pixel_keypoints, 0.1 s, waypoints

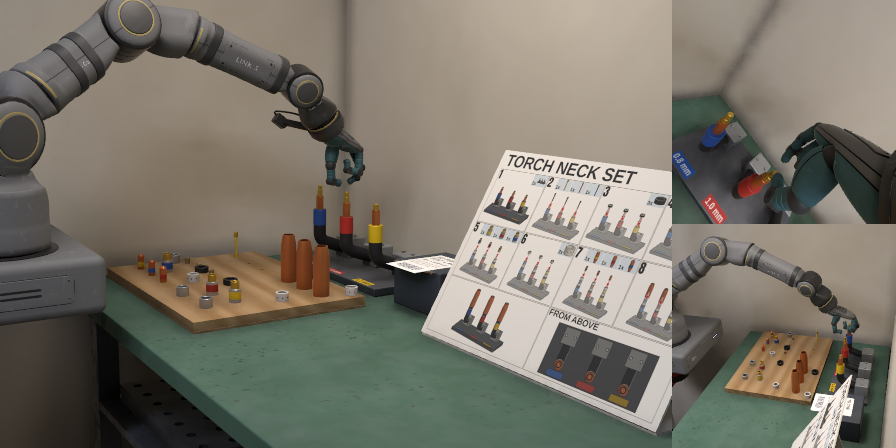R 18 -68 1623, 3 97 22, 76 -17 63, 10, tips 14 22 91, 15 52 92, 6 38 54. Base. Camera 396, 1 -98 -18

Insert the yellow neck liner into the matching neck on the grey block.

R483337509478437508492433510t500498500i499506500m500500505 B500500500
